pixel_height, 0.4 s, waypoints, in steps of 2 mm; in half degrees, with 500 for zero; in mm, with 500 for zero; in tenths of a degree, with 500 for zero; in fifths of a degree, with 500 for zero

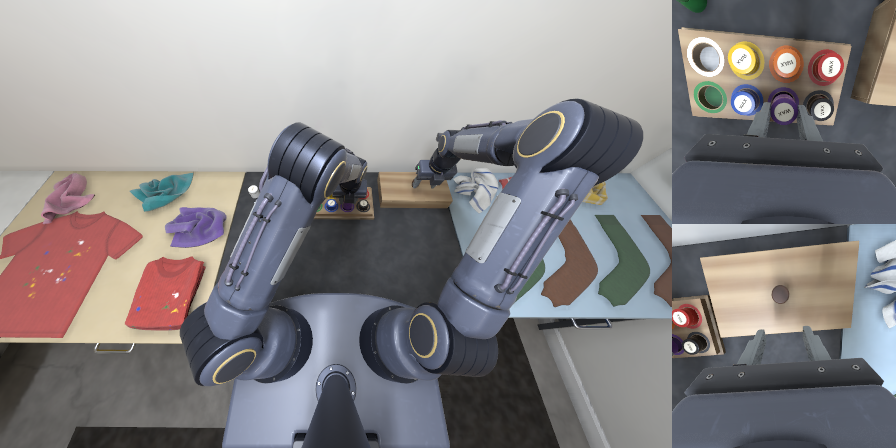R 314 624 520, 0 98 21, 100 0 -1, 53. L 44 678 489, 1 98 21, 100 0 -1, 37. Base. Head 0 60. Camera 1552, 0 87 50, 100 0 0

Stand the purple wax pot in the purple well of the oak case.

R423184464 L347201432500500500496 B500500500
